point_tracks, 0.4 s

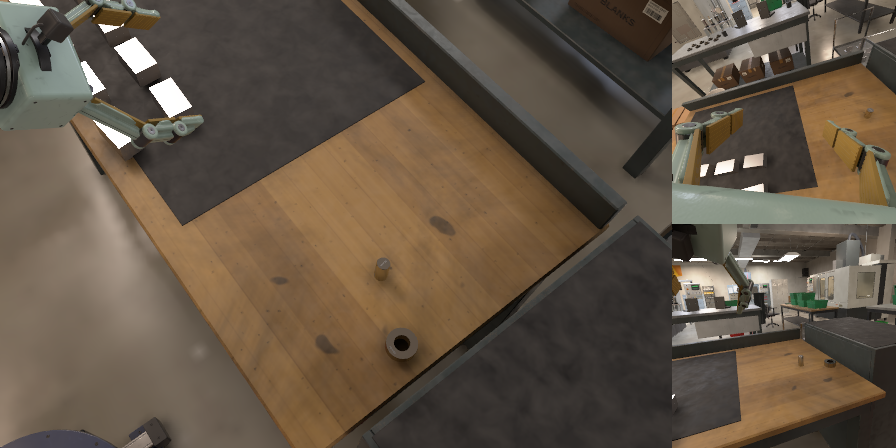R -235 -215 846, 57 -18 80, 39 92 -7, 150. Camera 994, 3 -47 -88
0: (92.8, 68.8, 0.750)
1: (146.1, 16.7, 0.851)
2: (191.4, 125.3, 0.840)

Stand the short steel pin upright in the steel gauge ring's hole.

0: (151.9, 102.0, 0.755)
1: (206.1, 75.4, 0.864)
2: (232.0, 145.4, 0.847)
